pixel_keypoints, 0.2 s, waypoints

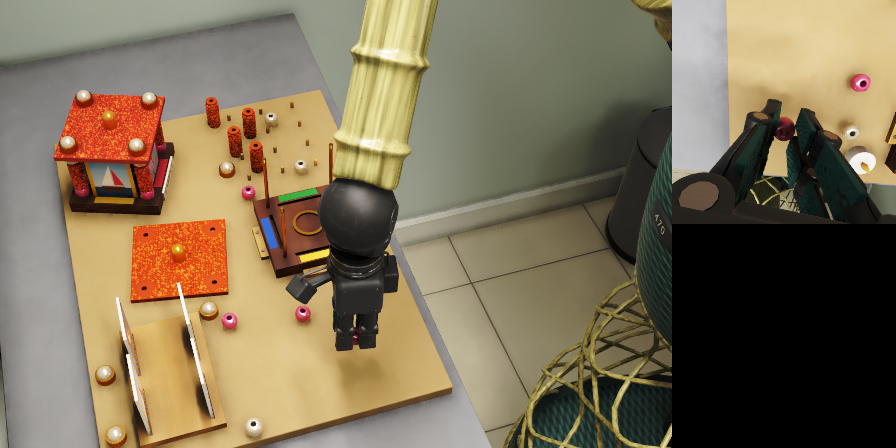R 24 135 1171, 0 65 76, -11 -76 64, 18. Camera 1077, 0 -65 -76

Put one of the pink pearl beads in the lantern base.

R518495509518598511516570507
